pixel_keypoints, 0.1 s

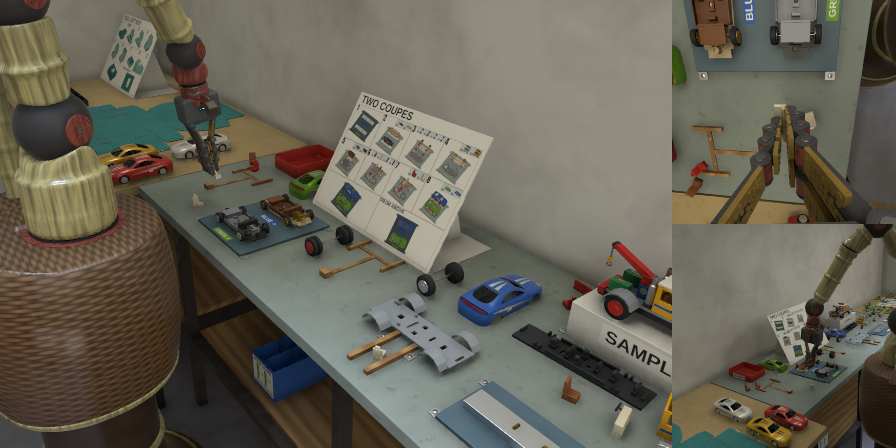R -303 -143 1454, 9 85 52, -78 38 -49, 3. Base. Camera 647, 1 -89 -46

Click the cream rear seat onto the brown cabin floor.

R380342498393412493387413498 B500500500
